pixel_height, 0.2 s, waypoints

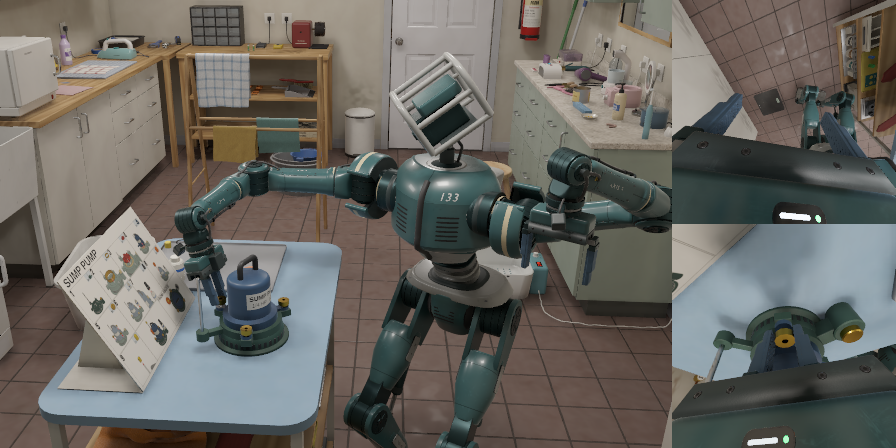R -293 843 1535, 27 96 -12, 38 0 93, 27. L 424 606 1215, 0 100 1, -80 0 59, 110. Base. Camera 924, 0 39 92, 100 0 0

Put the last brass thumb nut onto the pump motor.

R218296080501555499491 L554268319499500500500 B501500500
